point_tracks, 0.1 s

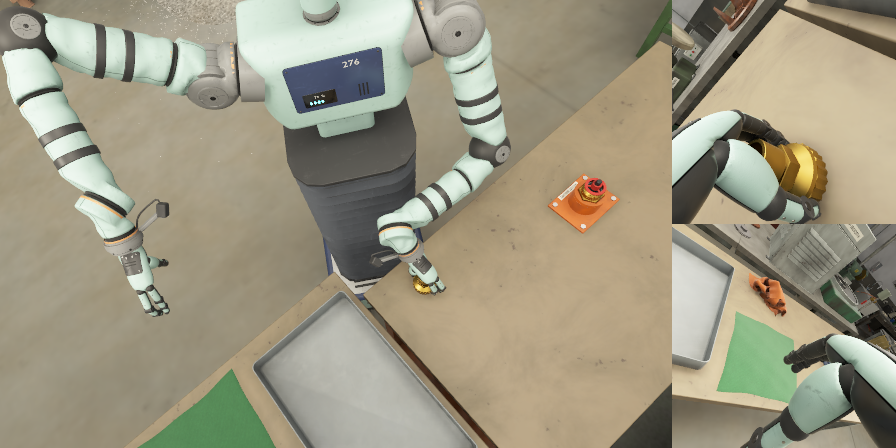R -341 123 863, 16 41 90, 14 89 -43, 81, tips 13 -10 103, 18 89 104, 3 90 105. L 225 149 1112, 16 41 90, -73 -57 38, 54, tips 13 -6 105, 18 -71 105, 3 -73 106. Base. Camera 1112, -16 -41 -90
0: (127.3, 265.5, 0.755)
1: (163.5, 261.6, 0.885)
2: (162.1, 310.1, 0.841)
3: (0.013, -0.010, 0.103)
4: (0.018, 0.089, 0.104)
5: (0.003, 0.090, 0.105)
10: (424.5, 266.4, 1.004)
11: (411.7, 272.6, 1.126)
12: (435.0, 290.5, 1.098)
13: (0.013, -0.006, 0.105)
14: (0.018, -0.071, 0.105)
15: (0.003, -0.073, 0.106)
base: (0.000, 0.000, 0.000)

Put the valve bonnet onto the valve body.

0: (127.3, 265.5, 0.756)
1: (163.5, 261.7, 0.885)
2: (162.1, 310.1, 0.841)
10: (424.3, 266.3, 1.004)
11: (414.1, 274.6, 1.123)
12: (432.0, 288.3, 1.101)
13: (0.014, -0.032, 0.101)
14: (0.017, -0.056, 0.104)
15: (0.003, -0.065, 0.104)
